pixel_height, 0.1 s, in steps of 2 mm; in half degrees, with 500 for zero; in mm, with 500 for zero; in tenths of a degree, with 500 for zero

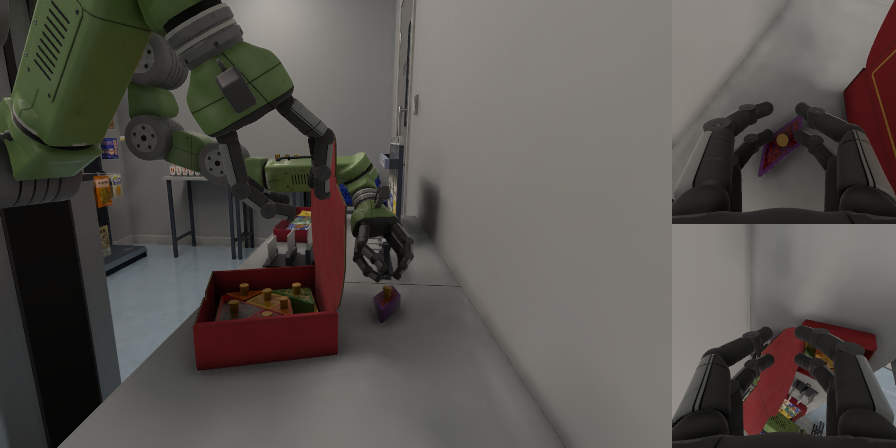R -39 55 384, 44 85 30, -85 50 -17, 24, tips 18 -20 146, 18 20 147, -18 20 147, -18 -20 146. L 102 235 643, 21 65 -73, -96 0 -28, 24, tips 18 20 147, 18 -20 147, -18 -20 147, -18 20 146. Base. Camera 1083, 0 23 97, 100 -1 0

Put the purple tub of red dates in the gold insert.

R298191515500500500501t500500500i500500499m500500501r500500500 L388268424501500500499t500500500i500500500m500499500r500501500
